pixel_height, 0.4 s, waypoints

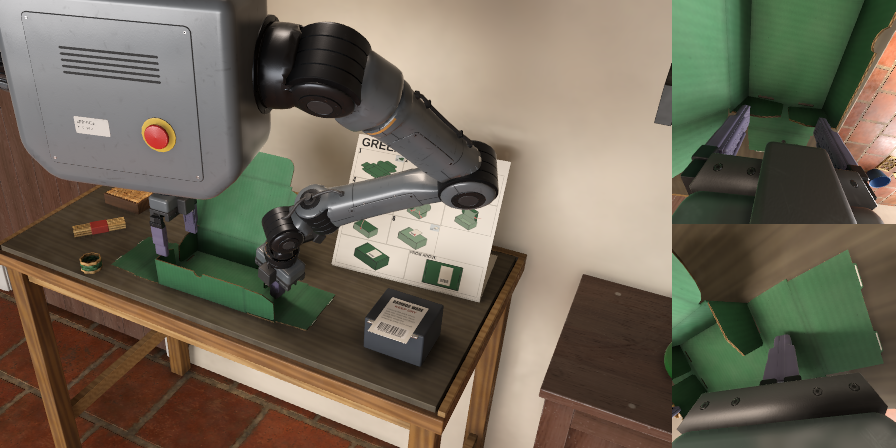R -104 884 1185, -10 93 35, 73 30 -61, 0. L -333 837 1306, 1 100 1, -44 1 -90, 93. Base. Camera 927, 1 52 85, 100 -2 0

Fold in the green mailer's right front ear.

R288312046479492502501 L176241081499501500501 B500500500
